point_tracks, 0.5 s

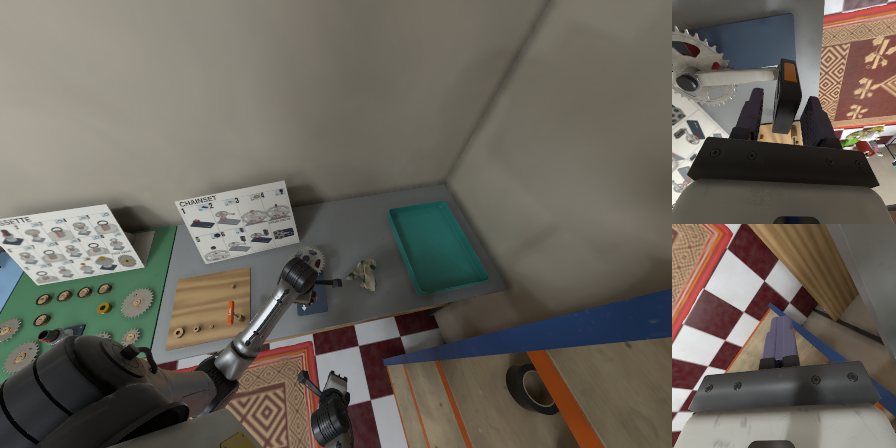R -7 493 727, 4 8 100, 40 -91 6, 0. L -96 228 749, 0 54 84, -15 83 -54, 46. Base. Head 35 57. Camera 949, 0 -54 -84
0: (330.7, 404.5, 0.607)
1: (331.7, 380.8, 0.726)
2: (334.2, 374.8, 0.727)
10: (301.1, 280.5, 0.648)
11: (303.4, 302.9, 0.731)
12: (307.8, 282.8, 0.767)
base: (0.000, 0.000, 0.000)
head: (0.619, 0.999)

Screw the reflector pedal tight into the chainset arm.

0: (330.7, 404.6, 0.607)
1: (331.7, 380.8, 0.726)
2: (334.2, 374.8, 0.727)
10: (301.1, 280.6, 0.648)
11: (304.9, 295.8, 0.743)
12: (306.3, 289.7, 0.754)
head: (0.621, 1.000)
